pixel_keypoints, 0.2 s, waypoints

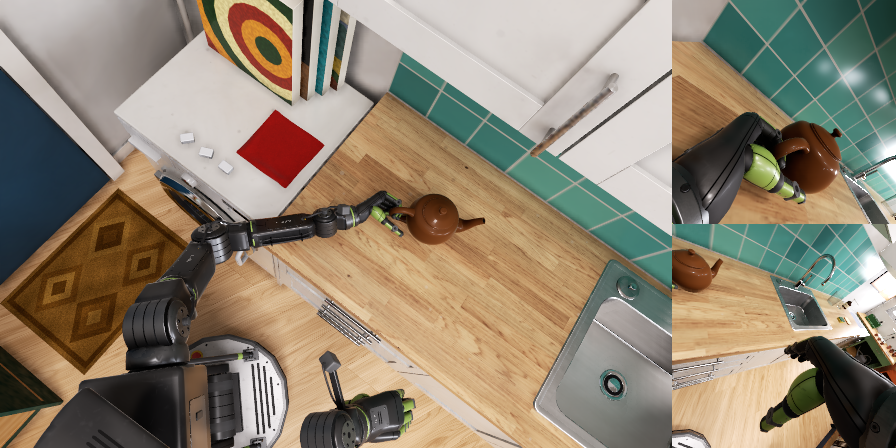R 69 337 834, -10 29 95, 98 -10 14, 96, tips 15 -12 123, 21 106 124, 4 106 125, -13 107 122, -28 104 102. L 189 -25 1195, 92 39 6, -35 89 -30, 24, tips 13 7 124, 18 -29 90, 5 -35 102, -10 -40 66, -21 -39 59. Camera 2083, 10 -29 -95

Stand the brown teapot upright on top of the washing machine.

R548772500 L529459500566494501570476499t500500500i499499495m502505493r500500500l500500500
